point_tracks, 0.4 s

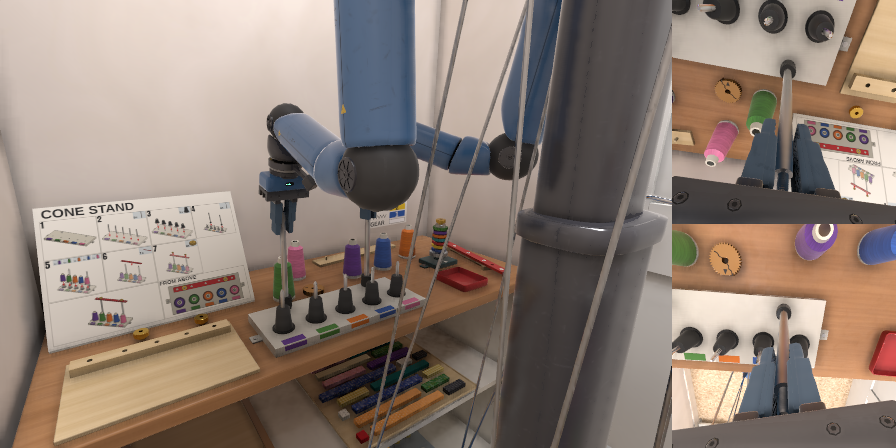R 82 -26 906, 1 97 25, 68 -19 71, 13. L -118 6 789, -11 90 42, -85 13 -51, 19. Base. Camera 424, 0 -97 -25
0: (368.0, 164.9, 0.877)
1: (363.1, 213.8, 0.895)
2: (371.2, 211.6, 0.918)
10: (283.9, 173.4, 0.739)
11: (273.1, 227.0, 0.779)
12: (289.5, 224.5, 0.799)
base: (0.000, 0.000, 0.000)

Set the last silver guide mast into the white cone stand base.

0: (367.7, 165.2, 0.878)
1: (364.4, 213.6, 0.900)
2: (369.3, 212.3, 0.915)
10: (284.2, 173.1, 0.738)
11: (269.9, 227.2, 0.774)
12: (292.8, 223.9, 0.802)
